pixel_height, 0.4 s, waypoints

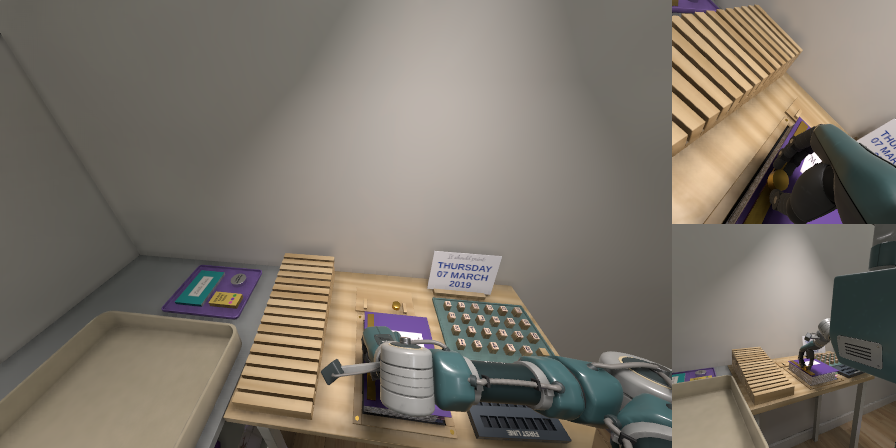R 79 534 246, 1 100 0, -3 0 100, 21, tips 12 28 124, 24 65 125, 6 64 125, -10 42 56, -22 42 51. Base. Camera 608, 0 55 84, 100 0 0

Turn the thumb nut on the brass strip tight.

R371363076500406501507t500498499i500504500m500503500r500500500l500500500 B500500500
